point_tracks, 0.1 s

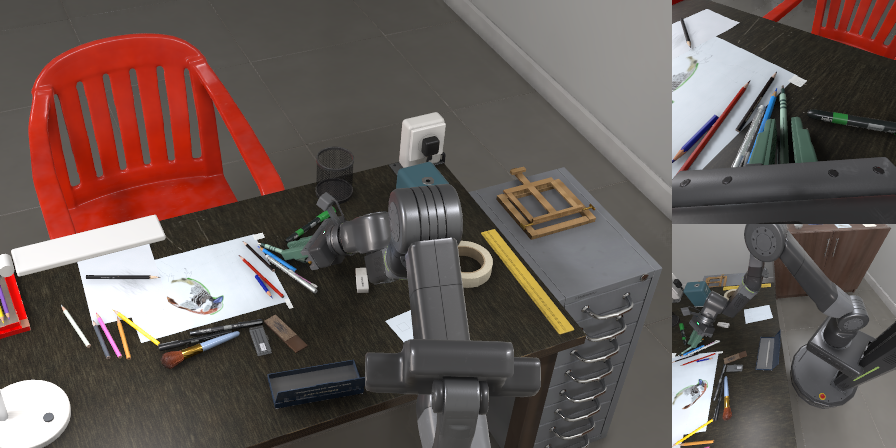R -91 54 2015, -76 18 62, 43 -59 69, 17. Camera 2129, 3 -76 -65
0: (335.3, 239.6, 1.941)
1: (286.2, 254.9, 2.002)
2: (294.5, 244.0, 2.028)

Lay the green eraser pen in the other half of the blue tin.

0: (335.4, 239.9, 1.941)
1: (288.3, 252.5, 2.008)
2: (292.8, 246.6, 2.022)
